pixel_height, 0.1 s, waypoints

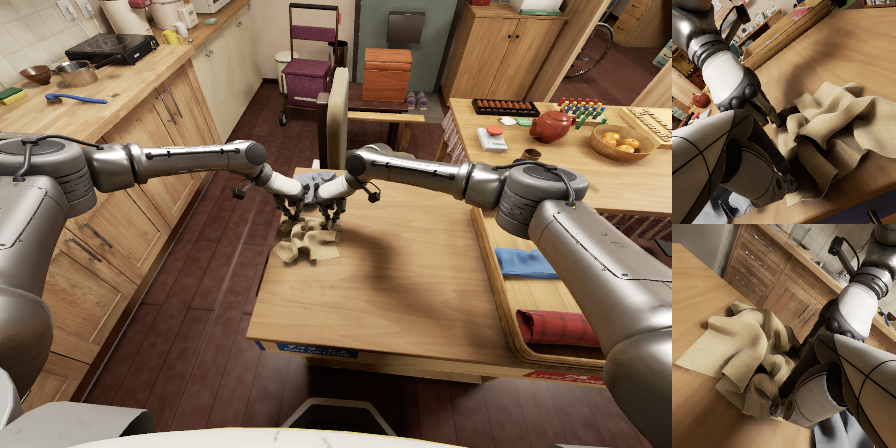R -15 620 525, -2 100 0, -100 -2 0, 0, tips 17 42 135, 18 56 136, 7 48 68, -11 47 60. L -127 619 537, 2 100 0, -100 2 -2, 0, tips 17 -41 134, 18 -56 136, 7 -48 68, -11 -47 60. Base. Camera 638, 0 78 63, 100 0 0

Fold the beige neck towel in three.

R330217021500501500501t505540479i508462477m500500500r500500500 L292214021500500500501t505462480i508537478m500500500r500500500 B500500500
